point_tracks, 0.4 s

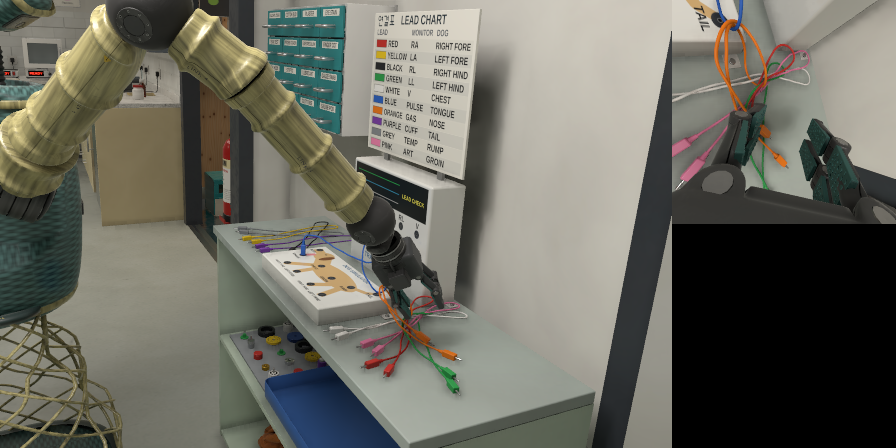R 166 148 1188, 46 67 59, 89 -34 -31, 56. Base. Camera 1328, 4 -96 -29
0: (395.3, 260.0, 1.118)
1: (401.9, 304.4, 1.200)
2: (438.1, 292.8, 1.177)
base: (0.000, 0.000, 0.000)

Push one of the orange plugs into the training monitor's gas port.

0: (384.3, 263.6, 1.133)
1: (404.8, 302.2, 1.215)
2: (436.2, 297.6, 1.164)
